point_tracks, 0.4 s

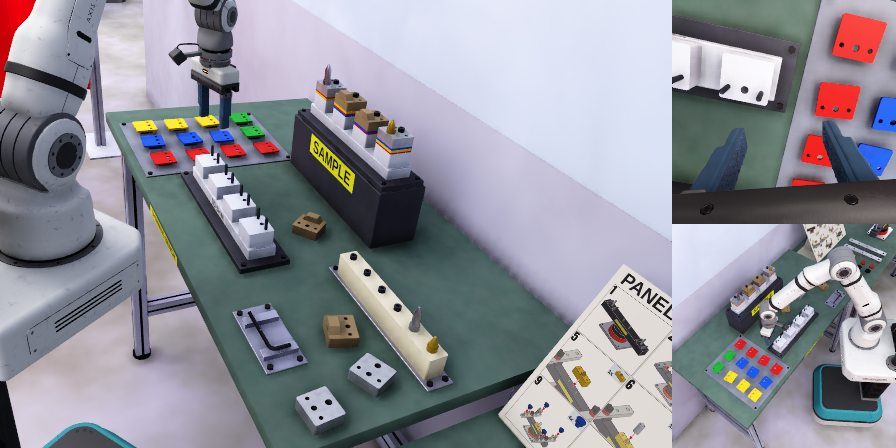R -268 -235 1341, -12 84 53, -70 -45 55, 64. Base. Camera 691, 13 -84 -53
0: (214.1, 62.4, 1.277)
1: (224.5, 122.9, 1.317)
2: (201.8, 109.4, 1.364)
base: (0.000, 0.000, 0.000)

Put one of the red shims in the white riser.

0: (200.4, 83.5, 1.361)
1: (207.6, 140.4, 1.396)
2: (192.5, 126.0, 1.451)
